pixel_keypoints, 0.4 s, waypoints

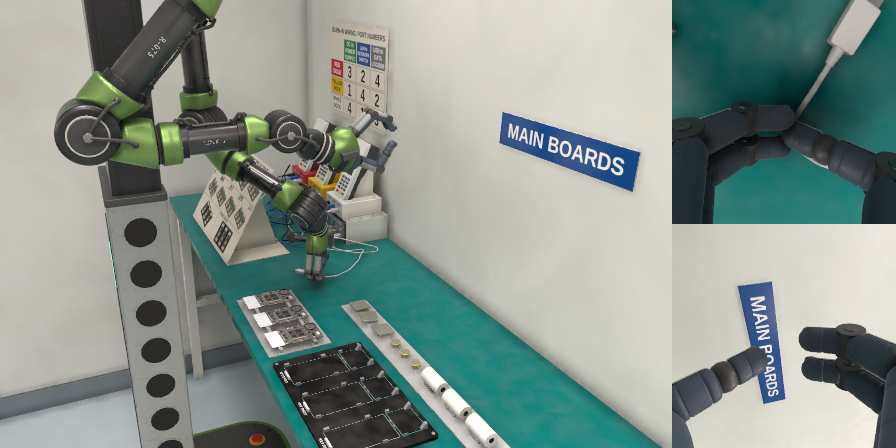R 120 -182 1229, 92 -31 24, -18 -88 -43, 21, tips 0 -20 129, 12 18 131, -12 19 131. L -47 146 1621, 0 93 37, 30 -36 88, 0, tips 0 8 130, 12 -3 131, -12 -2 131. Base. Camera 1557, 0 -93 -38

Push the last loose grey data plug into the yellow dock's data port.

R504390500559381501556349499t500499500i500500500m500500500 L491526492493585493490590492t500494496i500504498m500505497 B500500500
